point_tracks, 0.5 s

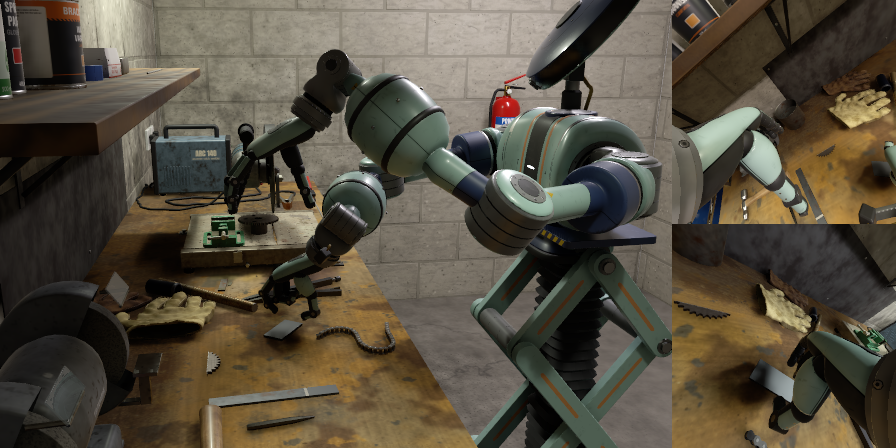R -88 177 1234, -2 96 27, -90 -13 42, 33, tips 16 14 109, 15 80 110, 6 44 74, -10 40 66. L -100 -33 1003, 0 97 26, 99 -4 15, 96, tips 15 12 123, 21 -106 124, 4 -106 125, -13 -107 122. Camera 1380, 0 -97 -26
0: (288.5, 256.2, 1.202)
1: (300.8, 318.7, 1.223)
2: (276.7, 313.3, 1.245)
3: (0.016, 0.014, 0.109)
4: (0.015, 0.080, 0.110)
5: (0.006, 0.044, 0.074)
6: (-0.010, 0.040, 0.066)
10: (268.7, 123.6, 0.973)
11: (308.0, 200.2, 1.012)
12: (232.9, 202.8, 0.995)
13: (0.015, 0.012, 0.123)
14: (0.021, -0.106, 0.124)
15: (0.004, -0.106, 0.125)
16: (-0.013, -0.107, 0.122)

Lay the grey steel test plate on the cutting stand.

0: (282.3, 272.8, 1.209)
1: (294.5, 334.8, 1.230)
2: (270.5, 329.2, 1.252)
5: (0.006, 0.043, 0.074)
10: (268.6, 123.7, 0.972)
11: (307.9, 200.3, 1.012)
12: (232.8, 202.9, 0.995)
